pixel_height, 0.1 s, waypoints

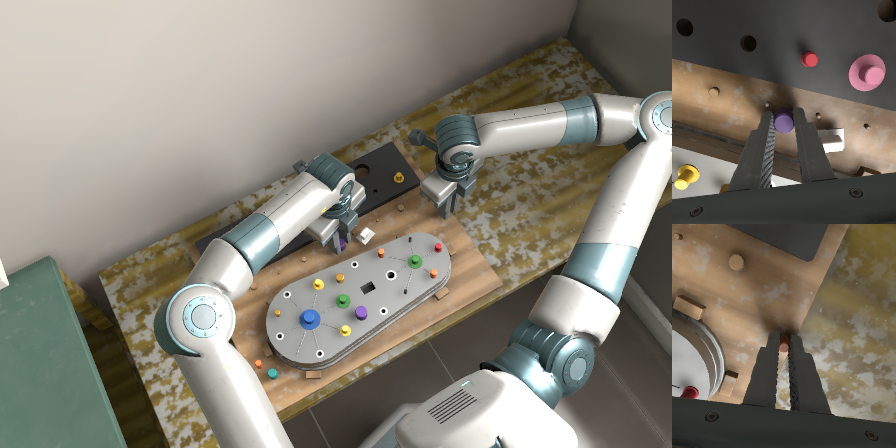R 135 1259 652, 0 100 0, 73 0 69, 11. L -87 1259 584, 0 100 0, 63 0 77, 21. Base. Camera 1292, -7 89 44, 100 8 0

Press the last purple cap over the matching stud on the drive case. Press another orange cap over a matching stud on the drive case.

R446203057501500500489 L338237057500500500479 B500500500
